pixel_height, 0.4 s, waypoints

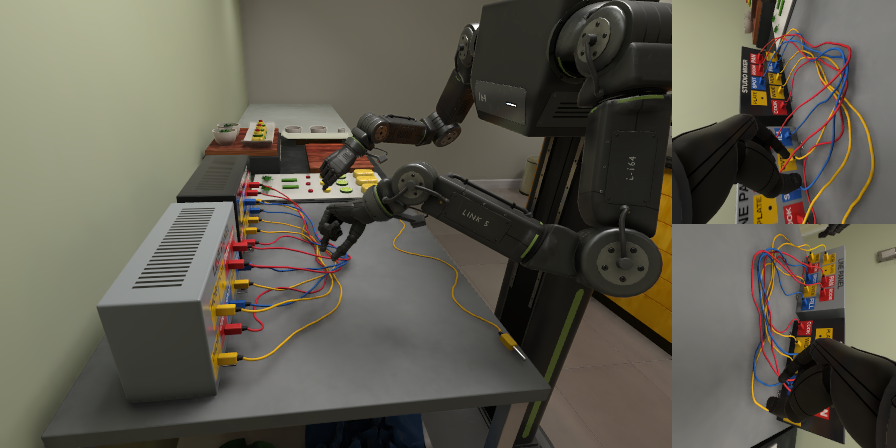R -15 353 981, -49 81 32, -46 7 -88, 11, tips 13 23 104, 13 56 105, 5 36 62, -8 34 55, -18 33 50. L -4 339 586, -50 80 -34, 60 4 -80, 12, tips 13 -22 105, 13 -56 105, 5 -36 62, -8 -34 56, -18 -32 50. Base. Camera 460, 1 44 90, 100 -2 0

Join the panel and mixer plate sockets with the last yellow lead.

R353189084499558503499t500500500i500500500m500500500r500500500l501500499 L388272094502452498501t500500500i500500500m500500499r500500500l500500500 B500500500
